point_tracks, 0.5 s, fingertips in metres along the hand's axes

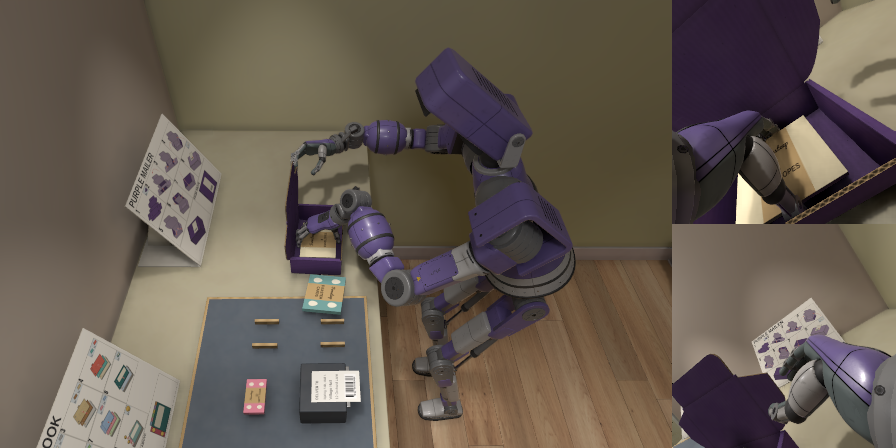R -99 -180 1575, -33 84 -43, -94 -35 3, 44, tips 15 17 124, 21 76 126, 4 77 125, -12 77 122. L -52 50 1555, -3 67 74, 100 6 -2, 96, tips 15 12 122, 21 -110 122, 4 -107 124, -13 -108 121. Base. Camera 2048, 1 -67 -74
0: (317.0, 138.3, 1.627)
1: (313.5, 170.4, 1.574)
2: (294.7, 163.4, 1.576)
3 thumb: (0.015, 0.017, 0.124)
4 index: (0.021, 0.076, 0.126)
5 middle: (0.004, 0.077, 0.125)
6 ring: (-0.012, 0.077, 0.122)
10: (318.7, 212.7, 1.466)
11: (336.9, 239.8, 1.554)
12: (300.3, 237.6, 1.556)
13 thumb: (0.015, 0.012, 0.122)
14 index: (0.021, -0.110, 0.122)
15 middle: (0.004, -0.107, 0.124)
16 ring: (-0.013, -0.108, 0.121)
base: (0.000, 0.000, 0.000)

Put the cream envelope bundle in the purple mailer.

0: (316.5, 140.9, 1.637)
1: (308.7, 169.2, 1.569)
2: (290.9, 162.6, 1.584)
4 index: (0.021, 0.077, 0.126)
6 ring: (-0.013, 0.077, 0.122)
10: (318.7, 212.7, 1.466)
11: (336.0, 239.7, 1.554)
12: (301.1, 237.6, 1.556)
13 thumb: (0.014, -0.006, 0.126)
14 index: (0.020, -0.094, 0.126)
15 middle: (0.005, -0.102, 0.125)
16 ring: (-0.012, -0.100, 0.123)
